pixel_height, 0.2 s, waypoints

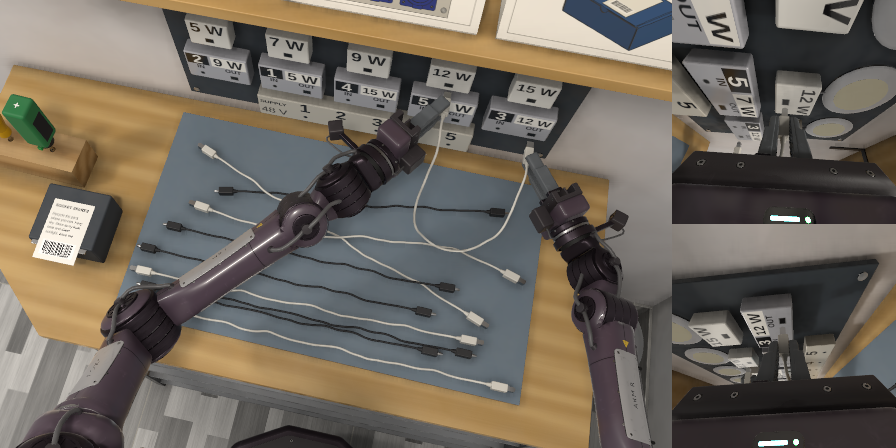R 337 1027 503, -38 0 92, 0 100 0, 13. L 168 927 550, 73 0 68, 1 -100 0, 13. Base. Camera 1202, 0 93 36, 100 0 0

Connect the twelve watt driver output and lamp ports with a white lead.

R531163175500500500487 L438108275500500500487 B500500500
